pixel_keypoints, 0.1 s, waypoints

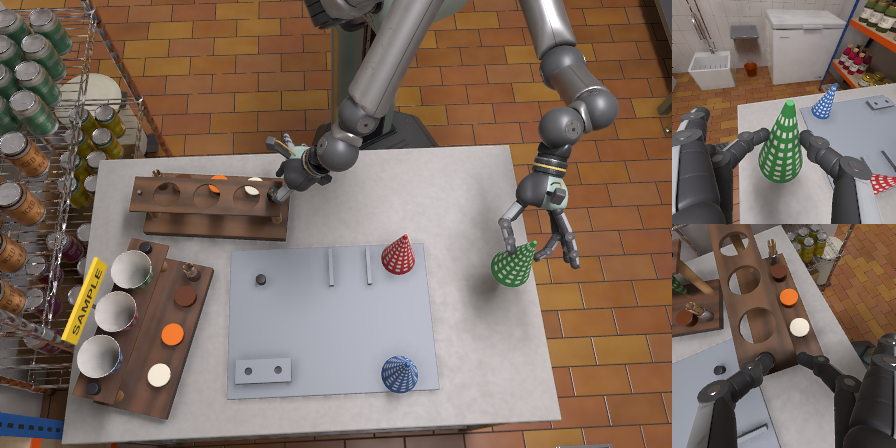R -126 -91 1202, -56 18 81, 29 -87 39, 27, tips 0 -22 144, 23 101 130, 0 22 147, -23 102 129. L 360 49 1057, -21 96 18, -97 -23 8, 32, tips 0 26 145, 23 -87 141, 0 -24 147, -23 -86 140. Base. Camera 1255, 1 -39 -92

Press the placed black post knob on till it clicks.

R469417506437453505446422507t500495502i500501499m500500500r500500500 L704446500677534499697541501t500495499m500507498r500499500 B500500500
